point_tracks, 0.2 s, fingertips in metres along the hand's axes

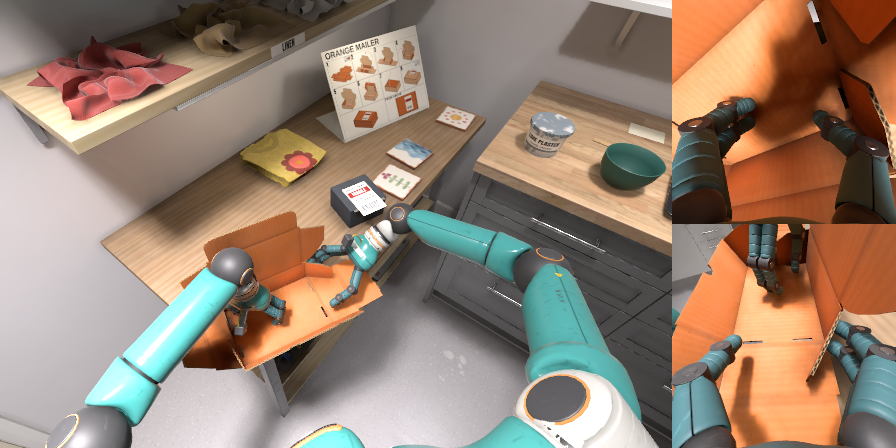R -28 138 852, -75 64 15, -47 -68 57, 98, tips 0 -56 146, 12 61 146, -12 56 146. L -176 208 823, 2 56 83, -99 -7 8, 64, tips 0 41 145, 12 -39 146, -12 -40 146. Base. Camera 1582, 2 -65 -76
0: (362.0, 249.3, 0.834)
1: (334.9, 301.0, 0.818)
2: (312.7, 262.7, 0.885)
3 thumb: (0.000, -0.056, 0.146)
4 index: (0.012, 0.061, 0.146)
5 middle: (-0.012, 0.056, 0.146)
10: (246.3, 292.9, 0.724)
11: (240.3, 311.9, 0.827)
12: (276.1, 315.4, 0.820)
13 thumb: (0.000, 0.041, 0.145)
14 index: (0.012, -0.039, 0.146)
15 middle: (-0.012, -0.040, 0.146)
base: (0.000, 0.000, 0.000)

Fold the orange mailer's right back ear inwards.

0: (349.3, 253.9, 0.824)
1: (320.7, 304.6, 0.810)
2: (300.9, 269.3, 0.871)
3 thumb: (0.000, -0.057, 0.145)
4 index: (0.012, 0.053, 0.147)
5 middle: (-0.012, 0.055, 0.146)
10: (248.5, 296.9, 0.734)
11: (239.7, 315.0, 0.837)
12: (279.5, 318.8, 0.831)
13 thumb: (0.000, 0.042, 0.146)
14 index: (0.012, -0.056, 0.147)
